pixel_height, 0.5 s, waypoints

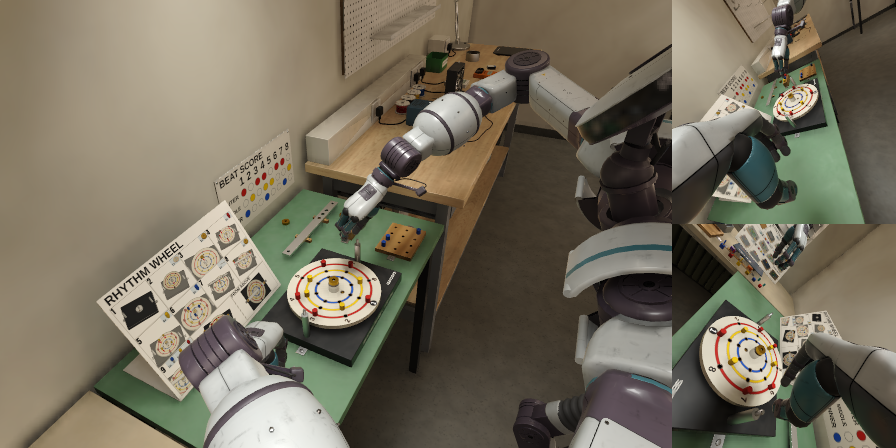R 13 758 981, -31 93 18, -71 -10 -69, 12, tips 22 35 153, 23 81 155, 8 54 93. L -146 706 482, -1 100 1, -5 1 -100, 42, tips 22 -27 153, 34 -89 154, 9 -89 154. Base. Camera 923, -2 60 80, 100 4 0

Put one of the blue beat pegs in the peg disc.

R378224113500540499499t500500500i500499500m500501500 L270378215500500499500t500500500i500500500m500499500 B500500500
